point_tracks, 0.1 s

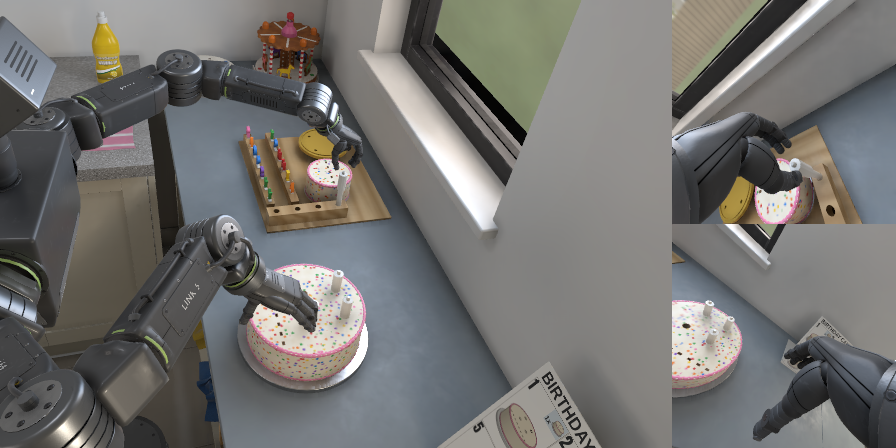R -92 145 914, -12 73 67, 98 -2 20, 81, tips 13 -10 103, 18 89 104, 3 90 105, -11 90 102, -24 88 86. L 21 -146 1434, -12 76 64, -85 26 -47, 31, tips 13 -17 104, 20 -61 105, 5 -61 105, -8 -34 55, -18 -32 50. Base. Camera 1909, 12 -74 -67
0: (280.5, 263.3, 0.834)
1: (243.0, 318.3, 0.904)
2: (307.9, 315.1, 0.924)
3: (0.013, -0.010, 0.103)
4: (0.018, 0.089, 0.104)
5: (0.003, 0.090, 0.105)
6: (-0.011, 0.090, 0.102)
7: (-0.024, 0.088, 0.086)
10: (350.5, 119.9, 1.358)
11: (334.8, 165.3, 1.422)
12: (352.6, 160.8, 1.446)
13: (0.013, -0.017, 0.104)
14: (0.020, -0.061, 0.105)
15: (0.005, -0.061, 0.105)
16: (-0.008, -0.034, 0.055)
17: (-0.018, -0.032, 0.050)
base: (0.000, 0.000, 0.000)

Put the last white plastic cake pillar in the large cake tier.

0: (280.5, 263.6, 0.834)
1: (242.9, 318.5, 0.904)
2: (307.8, 315.3, 0.924)
10: (351.2, 121.3, 1.371)
11: (335.5, 165.4, 1.439)
12: (352.8, 160.6, 1.463)
17: (-0.017, -0.033, 0.050)
